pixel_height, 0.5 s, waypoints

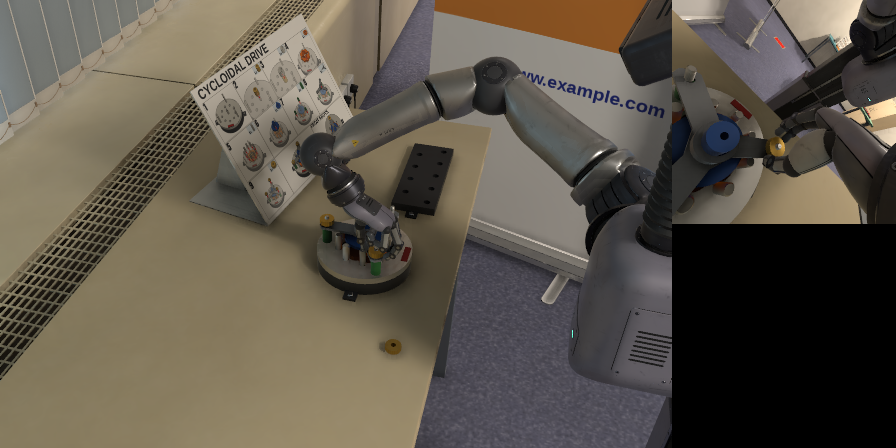R 69 812 981, 0 100 0, 93 0 -38, 30, tips 12 18 105, 20 60 105, 5 60 105, -8 34 56. Base. Camera 903, 0 61 79, 100 0 0

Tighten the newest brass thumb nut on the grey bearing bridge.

R376248092500500500478t500511498i500492500m500492498r500500499 B500500500
